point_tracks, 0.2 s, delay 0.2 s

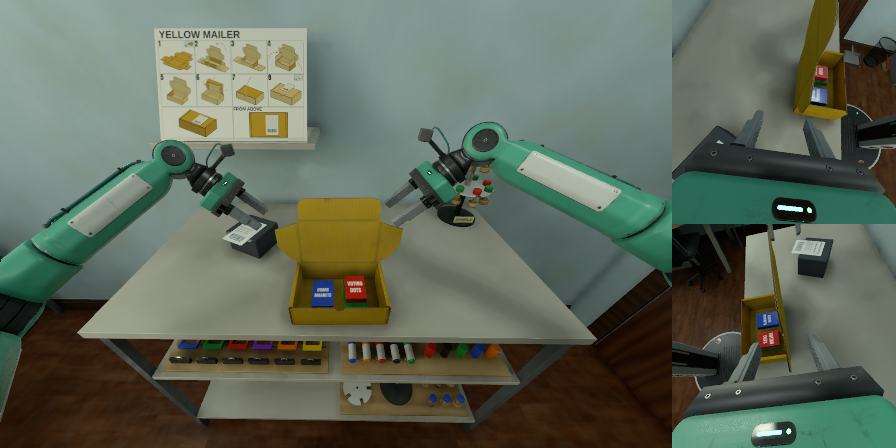R 134 -30 515, -71 58 40, -1 -58 82, 69. L -195 -18 566, 71 56 42, 2 58 -82, 60. Base. Head 0 35. Camera 1299, 0 -82 -58
0: (440.1, 175.2, 0.468)
1: (398.0, 220.9, 0.479)
2: (389.2, 200.3, 0.552)
10: (213.5, 185.8, 0.516)
11: (253.7, 225.1, 0.534)
12: (261.8, 207.7, 0.599)
base: (0.000, 0.000, 0.000)
head: (-0.001, 0.610)

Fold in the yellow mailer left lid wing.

0: (410.5, 197.2, 0.494)
1: (370.4, 236.7, 0.515)
2: (366.9, 220.3, 0.570)
10: (235.2, 193.6, 0.550)
11: (272.2, 230.5, 0.567)
12: (278.2, 213.4, 0.633)
head: (-0.004, 0.611)
